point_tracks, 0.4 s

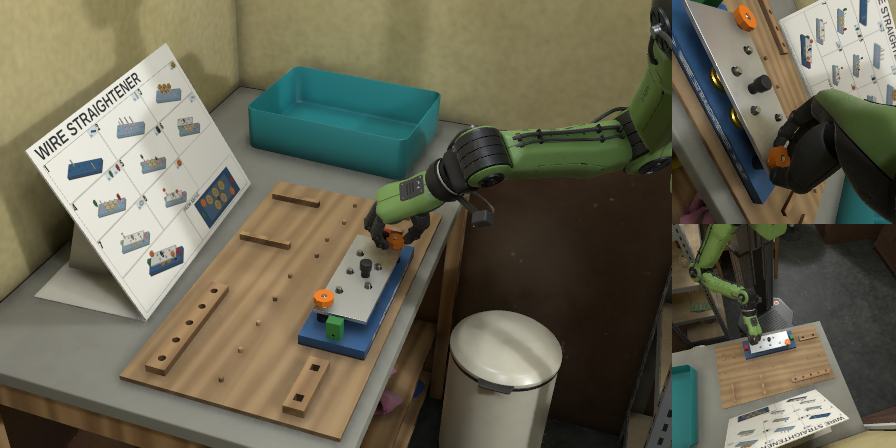R 95 23 1303, -3 54 84, -100 0 -3, 20, tips 14 29 124, 24 65 125, 5 64 125, -10 40 62. Base. Camera 808, 2 -83 -55
0: (402.5, 194.6, 1.201)
1: (407.7, 237.5, 1.303)
2: (382.4, 237.5, 1.302)
3: (0.014, 0.029, 0.124)
4: (0.024, 0.065, 0.125)
5: (0.005, 0.064, 0.125)
6: (-0.010, 0.040, 0.062)
base: (0.000, 0.000, 0.000)

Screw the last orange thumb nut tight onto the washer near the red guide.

0: (399.8, 193.3, 1.202)
1: (402.4, 238.0, 1.302)
2: (386.4, 237.6, 1.302)
3: (0.019, 0.063, 0.108)
4: (0.022, 0.048, 0.119)
5: (0.005, 0.045, 0.116)
6: (-0.010, 0.042, 0.058)
